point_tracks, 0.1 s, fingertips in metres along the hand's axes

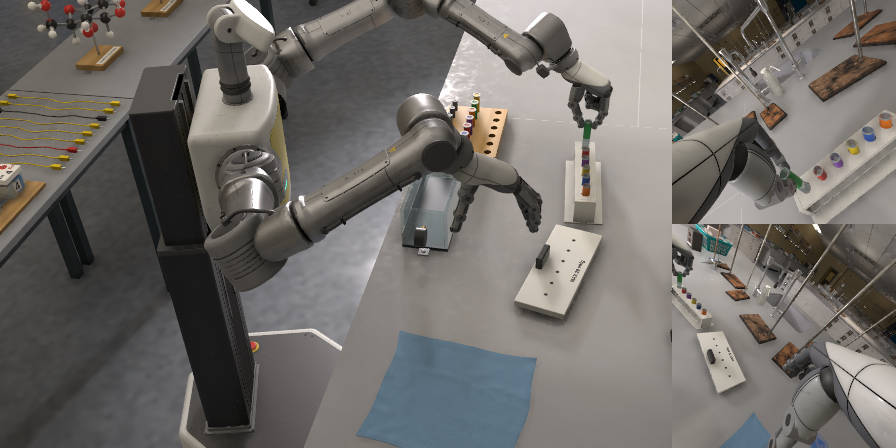R 259 -7 1407, 9 78 61, 100 -8 -5, 104, tips 9 -10 133, 25 112 135, 7 113 135, -11 113 131. L 573 -230 1930, 9 79 61, -95 -10 28, 3, tips 16 -37 134, 17 -63 135, 7 -49 68, -11 -47 60. Base. Camera 1184, -9 -78 -61
0: (492.9, 158.4, 1.334)
1: (453.8, 221.7, 1.410)
2: (528.9, 215.7, 1.404)
3 thumb: (0.009, -0.010, 0.133)
4 index: (0.025, 0.112, 0.135)
5 middle: (0.007, 0.113, 0.135)
6 ring: (-0.011, 0.113, 0.131)
10: (592.2, 74.5, 1.857)
11: (582.1, 121.4, 1.933)
12: (592.8, 122.1, 1.927)
13 thumb: (0.016, -0.037, 0.134)
14 index: (0.017, -0.063, 0.135)
15 middle: (0.007, -0.049, 0.068)
16 ring: (-0.011, -0.047, 0.060)
base: (0.000, 0.000, 0.000)

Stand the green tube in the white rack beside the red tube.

0: (492.8, 158.4, 1.334)
1: (453.8, 221.7, 1.410)
2: (528.9, 215.7, 1.404)
10: (591.1, 81.1, 1.867)
11: (581.8, 127.6, 1.943)
12: (590.9, 128.2, 1.937)
13 thumb: (0.017, -0.049, 0.129)
14 index: (0.019, -0.052, 0.131)
